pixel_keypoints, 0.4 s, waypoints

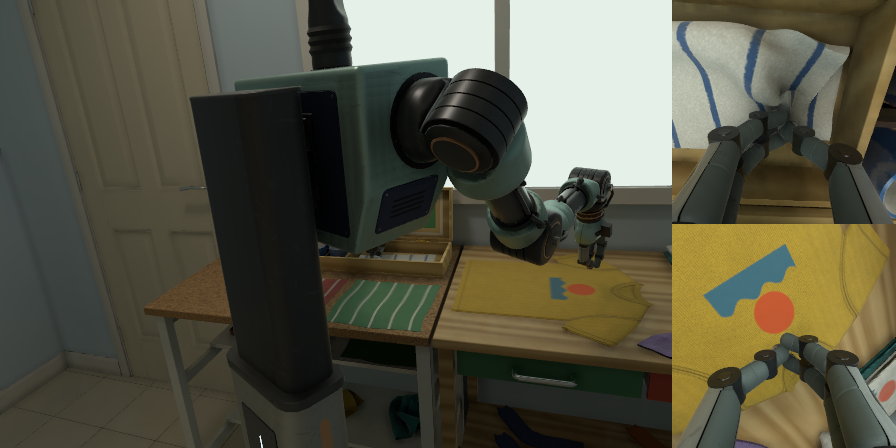R 620 94 1161, 32 76 56, 68 -60 43, 0, tips 0 -4 145, 12 5 147, -12 5 147. L 123 94 1544, 9 96 28, -93 -2 37, 0, tips 0 5 145, 12 -5 147, -12 -3 146. Base. Camera 599, -10 -95 -30

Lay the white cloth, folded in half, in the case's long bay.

R751500500750560500753552500t500500500i500498499m500499499 L536489506536541506542541506t500476485i500519489m500518490 B500500500
